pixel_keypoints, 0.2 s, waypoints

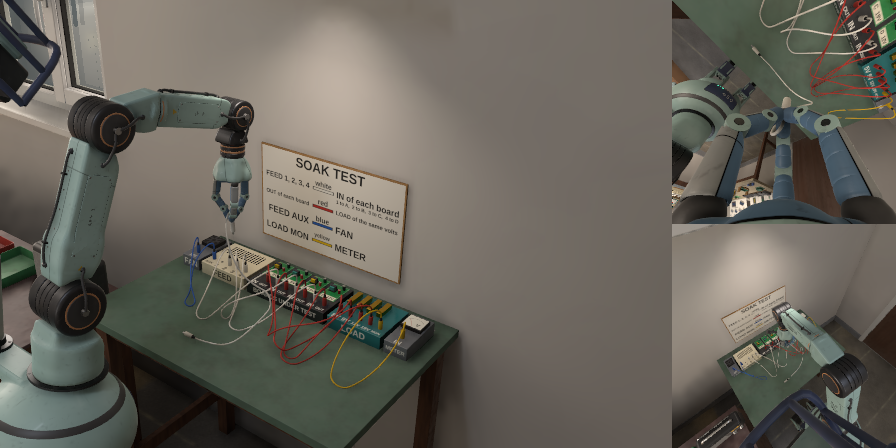R -259 -25 1759, -7 94 34, 97 14 -20, 1, tips 0 -8 146, 6 3 146, -10 5 148. Base. Camera 1131, 3 -89 -45

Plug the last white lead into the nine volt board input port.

R396432527392500524396501525t500501499i494500496m505499498 B500500500
